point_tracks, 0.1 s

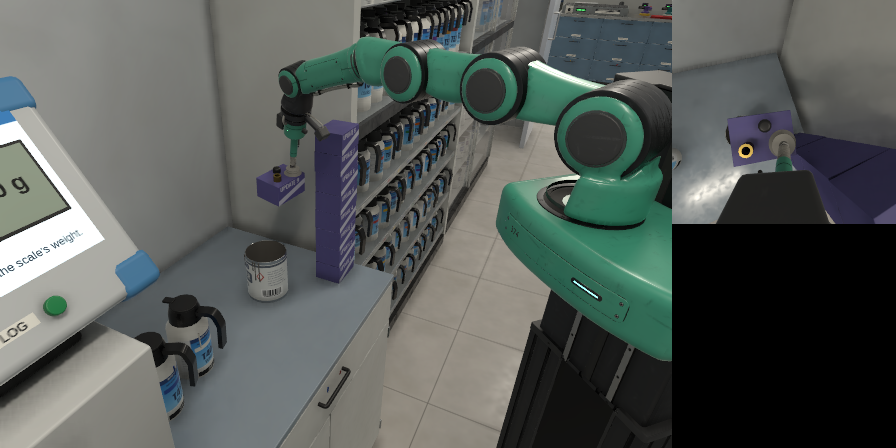R -112 -131 1221, -11 64 76, 65 -53 55, 0. Camera 816, 1 -87 -49
0: (293.6, 135.1, 1.130)
1: (288.6, 173.6, 1.215)
2: (294.1, 170.0, 1.226)

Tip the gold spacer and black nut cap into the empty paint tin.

0: (293.7, 143.1, 1.139)
1: (288.7, 180.5, 1.225)
2: (294.1, 176.8, 1.236)
